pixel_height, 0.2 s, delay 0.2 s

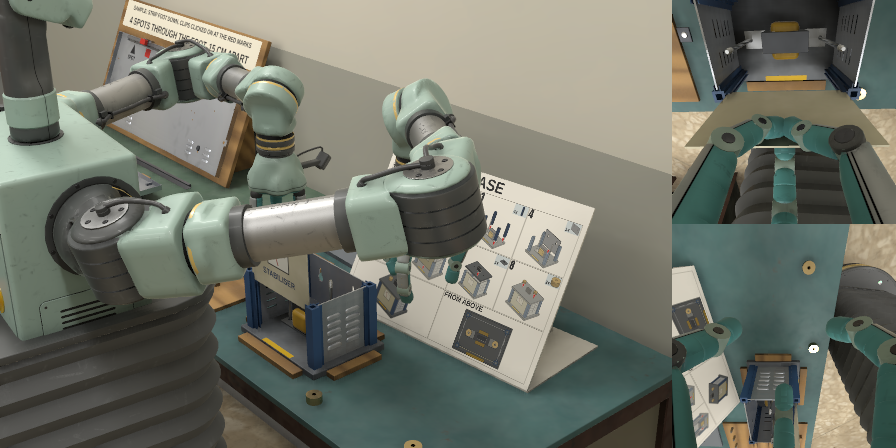R 94 662 1281, 0 100 1, -99 0 -15, 78, tips 0 -47 147, 41 23 147, -40 23 147. L -112 702 1504, -2 100 0, 92 2 -40, 0, tips 0 6 145, 5 -3 146, -8 -4 146. Base. Camera 909, -1 41 91, 100 3 0

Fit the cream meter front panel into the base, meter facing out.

R417276247500500500501t500500500i501501500m499501500 L279258171500500500540t500474481i466519467m534519468 B500500500
